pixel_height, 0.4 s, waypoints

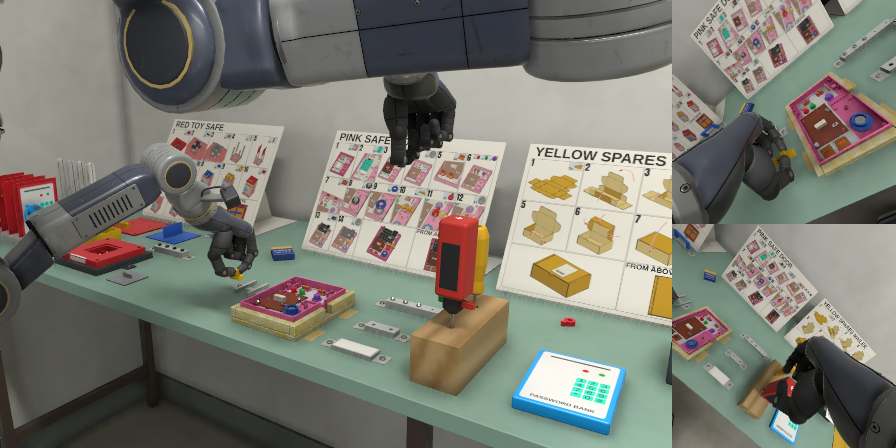R 90 135 757, 0 100 0, 41 0 91, 4, tips 18 33 106, 18 61 108, 6 44 74, -10 40 66, -21 39 59. L -178 362 975, 1 100 0, -57 0 -82, 0, tips 17 -35 106, 19 -56 108, 7 -45 63, -10 -42 56, -22 -42 51. Base. Camera 428, 0 27 96, 100 1 0

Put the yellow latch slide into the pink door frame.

R406168293500500500501t500499500i500500500m500500500r500501500l500500500 L298279068500500500499t501493497i501507496m500500500r500500500l500500500 B500500500
